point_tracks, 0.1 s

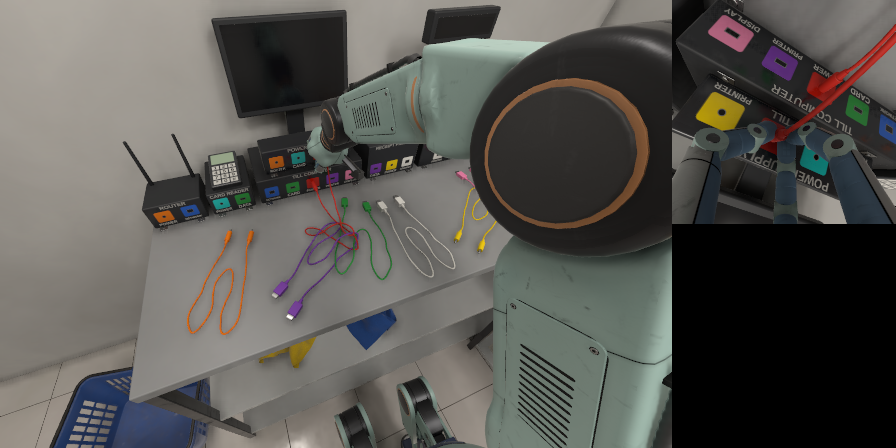R -40 -173 677, -24 1 97, -94 26 -24, 4, tips 0 -16 145, 6 4 146, -3 5 145. Base. Head -21 47. Camera 491, 0 -68 -73
0: (329.7, 142.2, 0.561)
1: (323.8, 155.7, 0.680)
2: (315.2, 157.5, 0.675)
3: (0.000, -0.016, 0.145)
4: (0.006, 0.004, 0.146)
5: (-0.003, 0.005, 0.145)
base: (0.000, 0.000, 0.000)
head: (-0.360, 0.820)

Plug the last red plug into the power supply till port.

0: (329.1, 141.7, 0.567)
1: (328.6, 153.7, 0.690)
2: (309.0, 157.8, 0.677)
3: (0.000, 0.012, 0.127)
4: (-0.028, -0.016, 0.112)
5: (0.027, -0.016, 0.112)
